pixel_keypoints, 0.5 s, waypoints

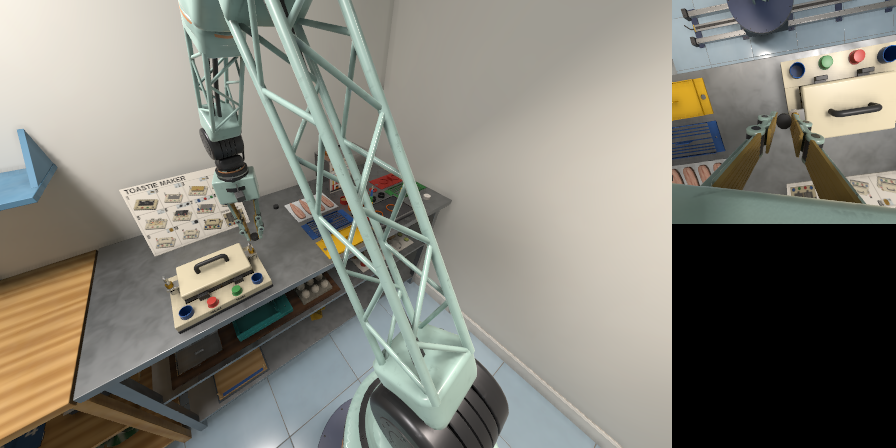R -306 32 830, 1 76 65, -96 20 -22, 28. Base. Camera 743, 0 -76 -64

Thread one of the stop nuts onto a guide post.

R401477508415513510404517505 B500500500
